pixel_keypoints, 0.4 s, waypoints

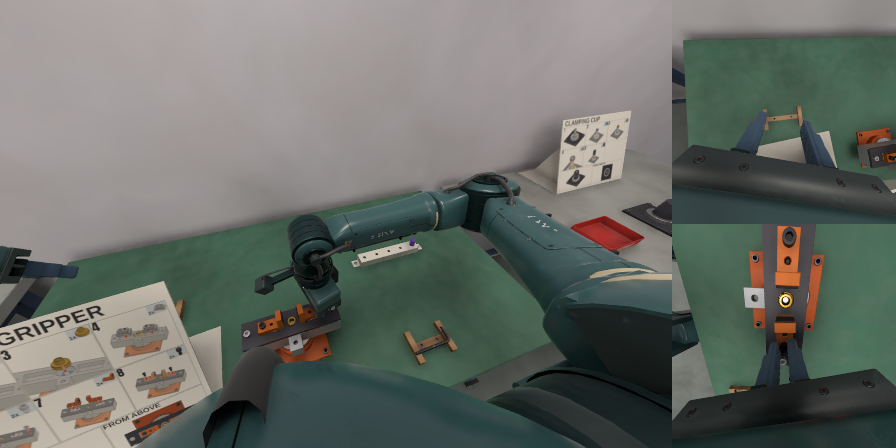R -41 177 480, -1 73 68, -55 -57 61, 12. L -488 82 383, 1 30 95, 100 0 -1, 48. Base. Head -17 43. Camera 1425, 0 -73 -68

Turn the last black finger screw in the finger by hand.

R477572499478628505481615494 L116555500 B500500500
